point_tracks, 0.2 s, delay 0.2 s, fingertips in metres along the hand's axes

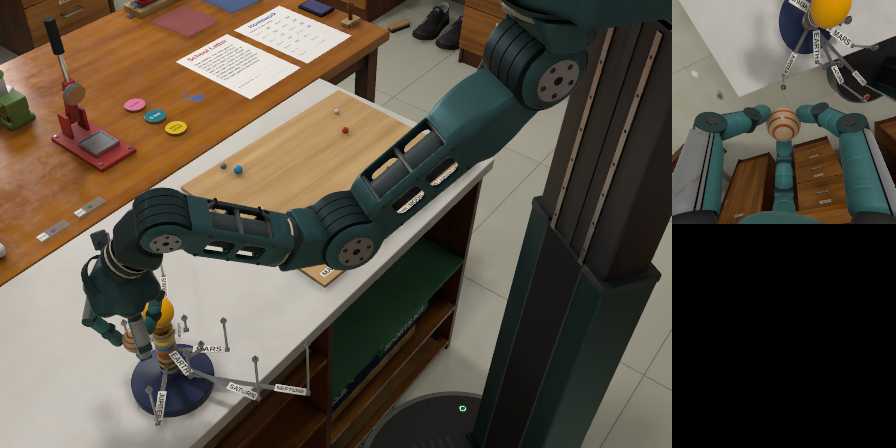R -286 163 1076, -1 73 69, 100 1 1, 32, tips 0 -25 152, 21 12 152, -21 12 152. Base. Camera 1167, 2 -73 -69
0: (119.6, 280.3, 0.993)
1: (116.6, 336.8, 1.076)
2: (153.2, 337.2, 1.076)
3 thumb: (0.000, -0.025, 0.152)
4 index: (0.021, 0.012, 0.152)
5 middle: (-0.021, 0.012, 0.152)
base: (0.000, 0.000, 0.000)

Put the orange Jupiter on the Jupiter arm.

0: (124.7, 298.8, 1.019)
1: (126.2, 352.7, 1.101)
2: (152.0, 353.0, 1.101)
3 thumb: (0.000, -0.018, 0.149)
4 index: (0.014, 0.006, 0.149)
5 middle: (-0.013, 0.005, 0.148)
